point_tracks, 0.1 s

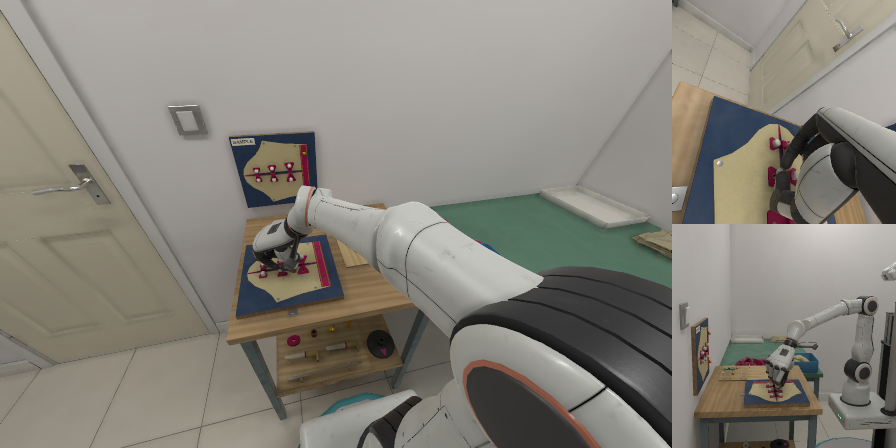R -165 135 678, 6 69 72, -95 -18 25, 0, tips 24 52 155, 26 79 157, 9 64 89, -14 61 80, -32 60 72. Base. Head -14 37. Camera 553, 0 -80 -60
0: (269.8, 242.6, 0.592)
1: (283.4, 268.2, 0.676)
2: (277.5, 266.7, 0.681)
3: (0.024, 0.052, 0.155)
4: (0.026, 0.079, 0.157)
5: (0.009, 0.064, 0.089)
6: (-0.014, 0.061, 0.080)
7: (-0.032, 0.060, 0.072)
base: (0.000, 0.000, 0.000)
head: (-0.238, 0.638)

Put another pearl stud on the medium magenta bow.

0: (270.3, 242.9, 0.593)
1: (283.5, 268.5, 0.677)
2: (277.6, 267.0, 0.682)
3: (0.026, 0.064, 0.149)
4: (0.028, 0.069, 0.151)
7: (-0.031, 0.059, 0.072)
